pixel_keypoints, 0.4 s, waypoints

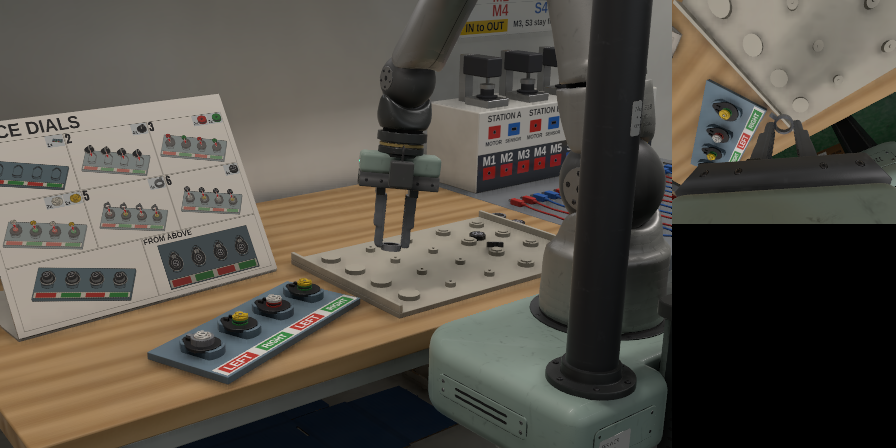R 80 20 1325, -9 98 16, 100 8 4, 27. Base. Camera 507, 0 -96 -29

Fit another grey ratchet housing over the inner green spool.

R459424424444555432471555435 B500500500
